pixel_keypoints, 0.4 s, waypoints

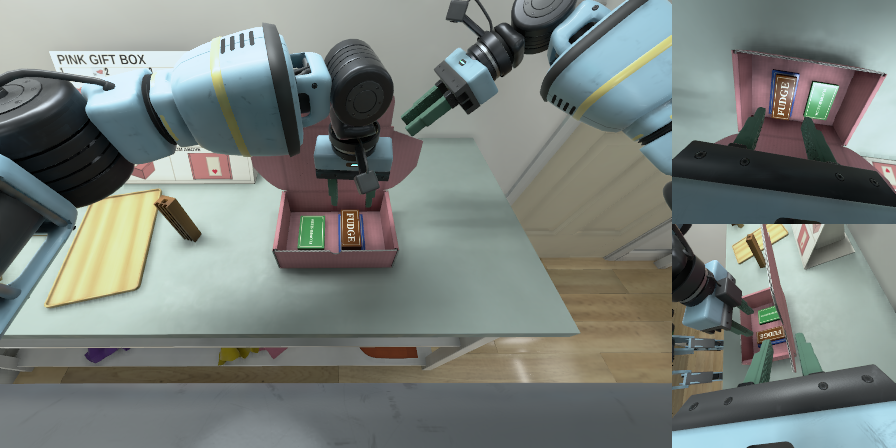R 136 -183 455, -70 49 51, -1 -73 68, 32. L 29 -47 465, 3 55 84, -100 -5 7, 51. Base. Head 0 53. Camera 1285, 0 -60 -80

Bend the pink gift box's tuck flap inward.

R606306575550387566547369556 L493339354490417422527429384 B500500500
